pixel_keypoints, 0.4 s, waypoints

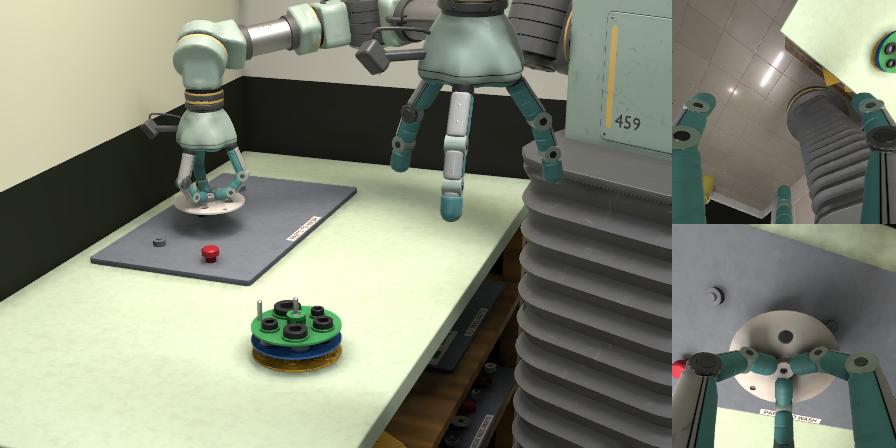R -201 -39 1775, 1 94 35, 59 -28 75, 15, tips 0 -16 132, 14 8 132, -13 7 132. L 119 -43 1009, 1 94 34, -70 -24 68, 142, tips 0 82 147, 71 -41 147, -71 -41 147. Base. Camera 1430, -1 -94 -34

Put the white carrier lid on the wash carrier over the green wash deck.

R385366448382482455394479444t500502498i497499498m504498497 L634231500 B500500500
